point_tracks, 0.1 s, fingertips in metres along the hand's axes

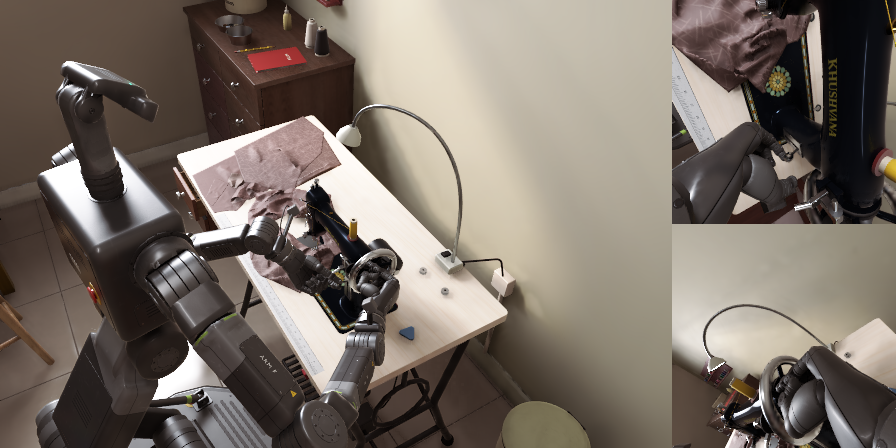R 76 101 1366, -41 -61 68, 91 -27 31, 0, tips 21 44 80, 17 53 126, 6 44 75, -10 40 66, -22 38 60. L 2 145 1438, 88 44 -17, 3 -42 -91, 13, tips 15 -27 124, 15 -67 125, 6 -43 74, -10 -40 66, -21 -39 60. Base. Camera 1967, 0 -74 -67
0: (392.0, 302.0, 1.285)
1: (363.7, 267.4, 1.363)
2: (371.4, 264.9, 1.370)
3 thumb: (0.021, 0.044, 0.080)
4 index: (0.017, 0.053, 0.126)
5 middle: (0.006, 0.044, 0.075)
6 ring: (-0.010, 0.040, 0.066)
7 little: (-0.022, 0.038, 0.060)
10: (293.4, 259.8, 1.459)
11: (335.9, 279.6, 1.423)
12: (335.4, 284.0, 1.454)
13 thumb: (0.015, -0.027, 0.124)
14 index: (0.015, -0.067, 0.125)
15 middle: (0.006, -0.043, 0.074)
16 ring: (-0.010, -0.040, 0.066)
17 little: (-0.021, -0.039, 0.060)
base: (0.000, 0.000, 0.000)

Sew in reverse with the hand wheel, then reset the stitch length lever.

0: (384.9, 317.1, 1.309)
1: (357.4, 282.3, 1.387)
2: (364.9, 279.7, 1.394)
4 index: (0.017, 0.051, 0.125)
5 middle: (0.006, 0.043, 0.074)
6 ring: (-0.010, 0.040, 0.067)
10: (293.0, 259.0, 1.458)
11: (335.5, 279.5, 1.428)
12: (335.3, 282.2, 1.446)
14 index: (0.017, -0.053, 0.122)
15 middle: (0.006, -0.043, 0.075)
16 ring: (-0.010, -0.040, 0.067)
